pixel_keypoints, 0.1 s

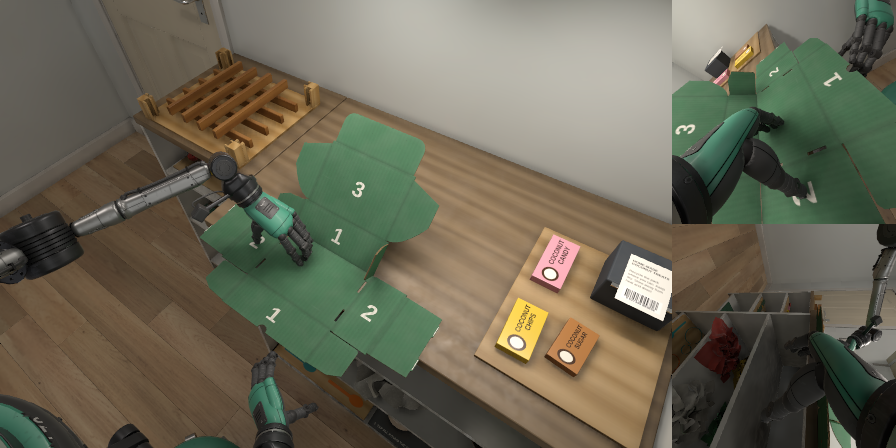R -90 318 809, 45 -8 89, -76 -55 34, 96, tips 15 -12 123, 21 104 125, 4 107 125, -12 107 122, -28 105 102. L -125 57 907, 5 63 78, -87 -35 34, 96, tips 15 12 123, 21 -104 125, 5 -106 124, -13 -107 122, -28 -103 103. Base. Camera 1610, -5 -63 -78

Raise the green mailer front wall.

R419761519479750517436691516t500500500i500501499m500500500r500500500l500500500 L435489510422527508465556511t500500500i500498499m499500501r501500500l500498500 B500500500
